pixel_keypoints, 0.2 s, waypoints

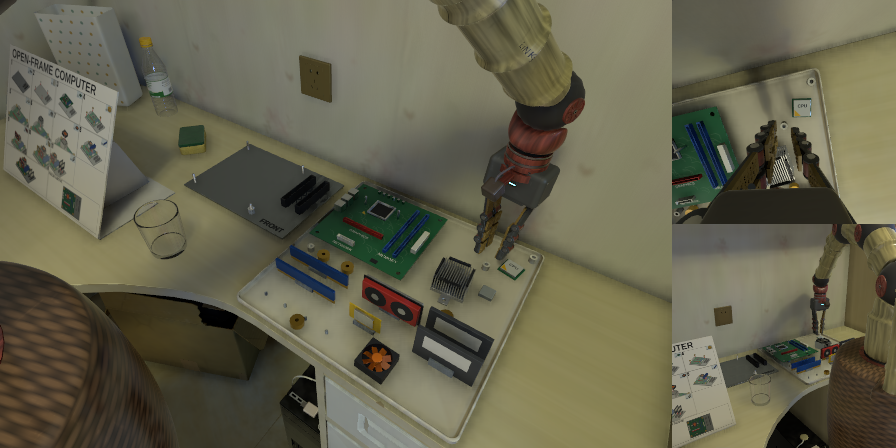R 283 36 737, 0 73 68, 68 50 -53, 22. Base. Camera 1379, 0 -73 -68

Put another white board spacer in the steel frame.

R672468526643535522663553523 B500500500
